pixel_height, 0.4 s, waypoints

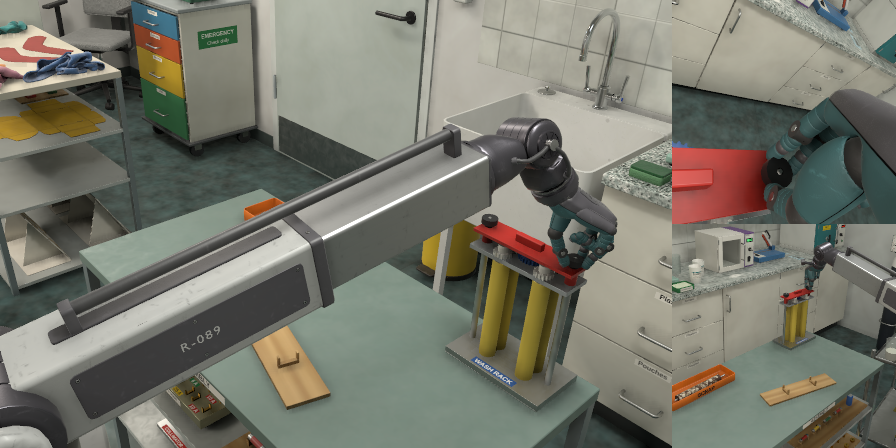R 378 546 878, 1 100 1, 100 -1 9, 15, tips 13 31 121, 25 62 123, 3 61 122, -8 28 66, -17 31 57. Base. Camera 818, 1 49 87, 100 -2 0

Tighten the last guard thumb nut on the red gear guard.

R575257271499533500486t509525489i496486496m502489495r500501498l500500501 B500500500
